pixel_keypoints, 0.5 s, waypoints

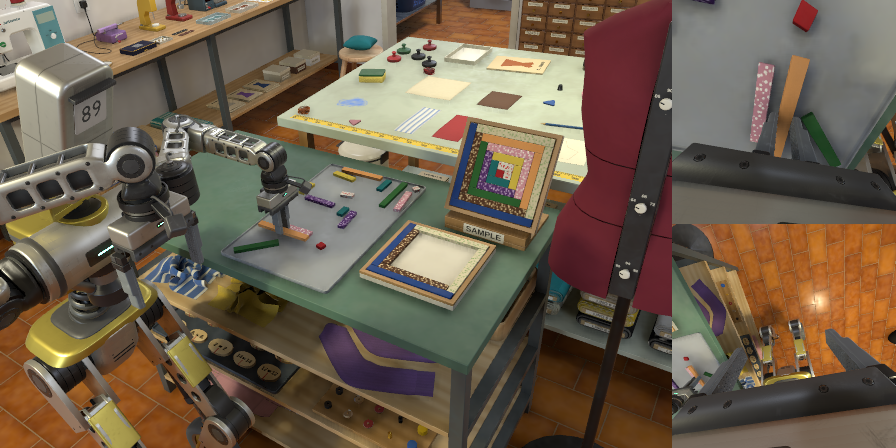R -256 80 914, 8 82 56, -56 50 -66, 110. L -142 7 1597, 8 83 56, -55 51 -67, 18. Base. Camera 927, -8 -82 -56

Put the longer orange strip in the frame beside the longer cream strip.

L463419473466482478470476470 B500500500
